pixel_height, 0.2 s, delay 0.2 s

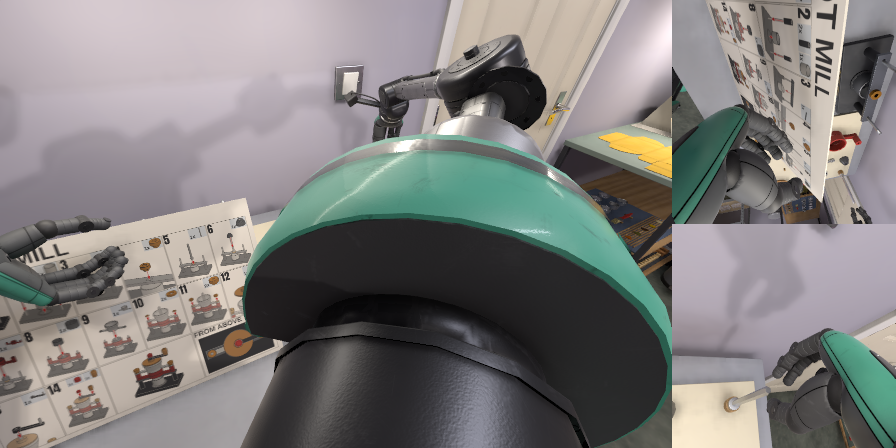R 136 376 806, 0 100 0, 9 0 100, 22, tips 15 28 124, 24 65 126, 6 65 126, -10 41 66, -21 39 60. L -301 283 303, 53 17 83, 4 -98 18, 30, tips 15 -24 124, 21 -69 126, 4 -69 125, -12 -70 122, -28 -72 109. Base. Head -73 38. Camera 566, 3 62 78, 100 -4 0

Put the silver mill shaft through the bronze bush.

R377153185501500499499t500500500i500499500m500499499r500500499l500500500 L102240283500500500501t500500500i500501500m500500500l500500500 B500500500
